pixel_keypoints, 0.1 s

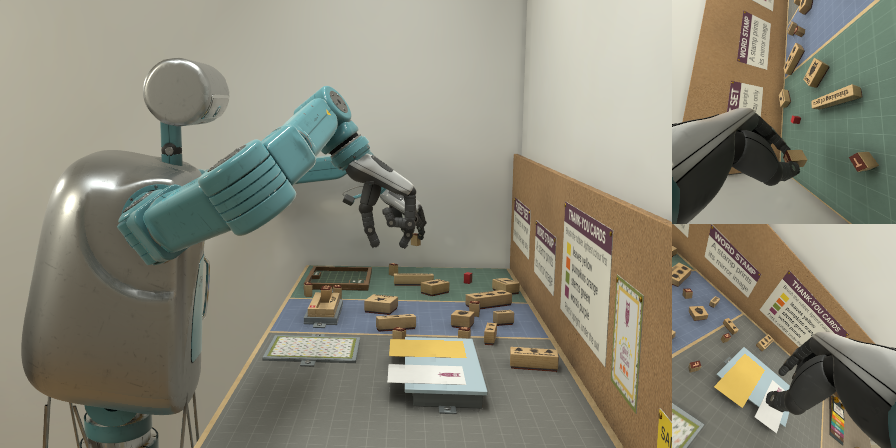R 85 24 1183, 0 99 15, 99 2 -10, 17, tips 15 24 124, 16 69 126, 6 44 74. L 198 26 1868, 35 79 50, -73 -10 67, 6, tips 15 -32 124, 15 -62 126, 6 -44 65. Base. Camera 1276, 0 -99 -16

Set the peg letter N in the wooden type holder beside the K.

R553408500539521501566522500t500500500i500500500m500500500 L545457481564517471568519472t501490497i502509497m500500499 B500500500
